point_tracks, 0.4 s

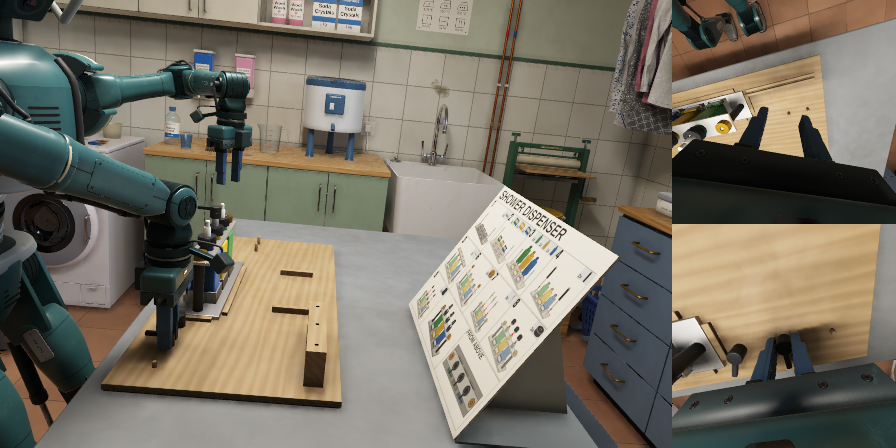R -256 171 808, -9 96 26, 1 26 -96, 20. L -250 -108 1235, -10 96 26, 44 -19 88, 44. Base. Camera 426, 10 -96 -26
0: (167.8, 260.8, 0.777)
1: (170.6, 329.0, 0.828)
2: (162.9, 341.3, 0.789)
10: (229.8, 124.8, 1.205)
11: (235.8, 175.3, 1.263)
12: (218.9, 178.4, 1.207)
base: (0.000, 0.000, 0.000)

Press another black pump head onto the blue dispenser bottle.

0: (168.3, 251.3, 0.776)
1: (169.2, 323.2, 0.817)
2: (165.4, 329.1, 0.797)
10: (229.8, 124.8, 1.204)
11: (235.8, 175.3, 1.263)
12: (219.0, 178.4, 1.207)
